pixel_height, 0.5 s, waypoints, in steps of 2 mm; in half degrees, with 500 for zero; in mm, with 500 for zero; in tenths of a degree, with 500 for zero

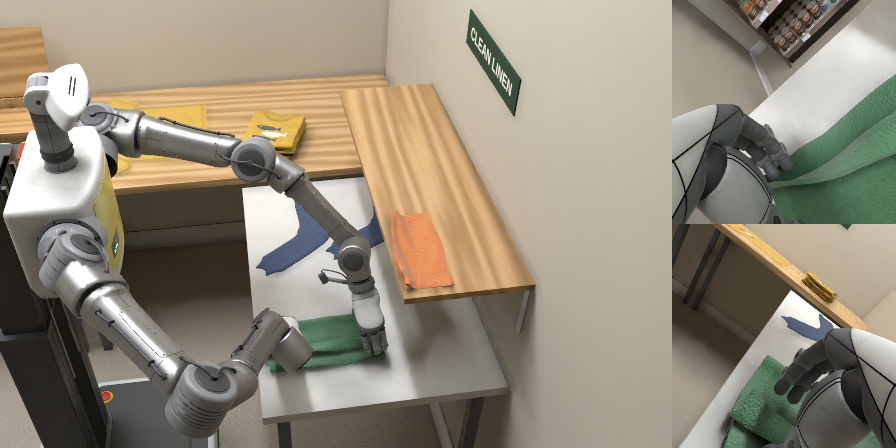R -136 1393 1171, -4 97 24, -15 -24 96, 48, tips 13 19 134, 25 83 136, 7 83 135, -11 84 131. L 83 1391 1205, 13 97 21, -25 -18 95, 48, tips 13 -18 134, 25 -83 136, 6 -83 135, -11 -83 131. Base. Camera 2194, 0 64 76, 100 0 0

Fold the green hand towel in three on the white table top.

R287346397465500494501t499499500i500500500m500501500r500500500 L353338401466504503499t500500499i500500500m500500500r500501500 B500500500
